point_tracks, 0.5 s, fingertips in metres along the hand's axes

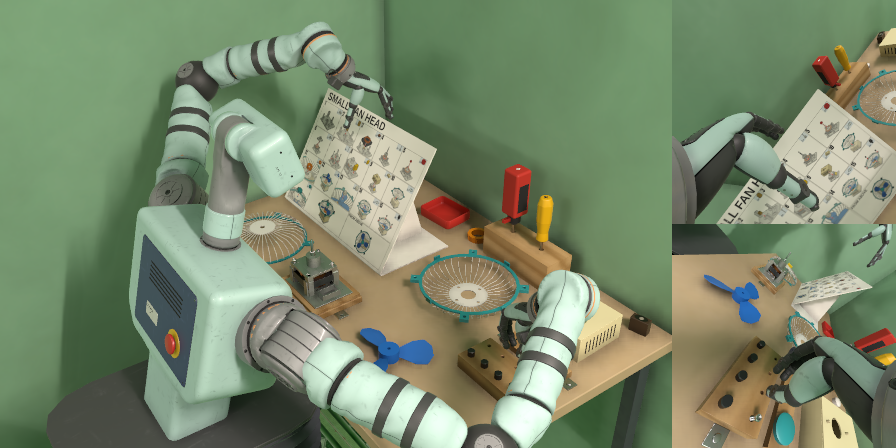R 313 215 1348, 4 84 55, -41 -48 77, 16, tips 13 25 105, 20 53 105, 5 54 106. L 69 -222 1635, 5 84 54, -92 25 -30, 81, tips 13 10 103, 18 -89 104, 3 -90 105. Base. Camera 1006, -5 -84 -54
0: (519.9, 291.8, 1.283)
1: (520.0, 352.2, 1.334)
2: (507.9, 339.7, 1.362)
3 thumb: (0.013, 0.025, 0.105)
4 index: (0.020, 0.053, 0.105)
5 middle: (0.005, 0.054, 0.106)
10: (365.7, 64.1, 1.571)
11: (345.8, 123.1, 1.620)
12: (388.9, 113.2, 1.650)
13 thumb: (0.013, 0.010, 0.103)
14 index: (0.018, -0.089, 0.104)
15 middle: (0.003, -0.090, 0.105)
base: (0.000, 0.000, 0.000)

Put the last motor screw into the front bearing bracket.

0: (539.7, 306.9, 1.272)
1: (538.9, 367.5, 1.323)
2: (526.9, 354.7, 1.351)
5 middle: (0.005, 0.053, 0.106)
10: (365.9, 64.1, 1.571)
11: (345.9, 123.1, 1.620)
12: (389.0, 113.1, 1.650)
